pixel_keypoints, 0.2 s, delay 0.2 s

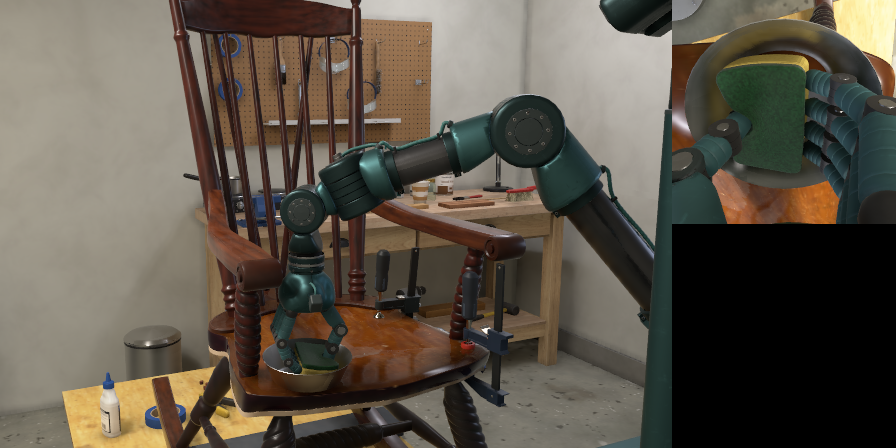R -48 219 1188, 0 98 18, -98 4 -20, 41, tips 0 -36 145, 35 22 147, 12 23 147, -12 23 147, -35 23 147. Camera 1392, 0 -98 -17

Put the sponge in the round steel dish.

R472589501502690504441696497t500484500i500529499m500529499r500529499l500528499
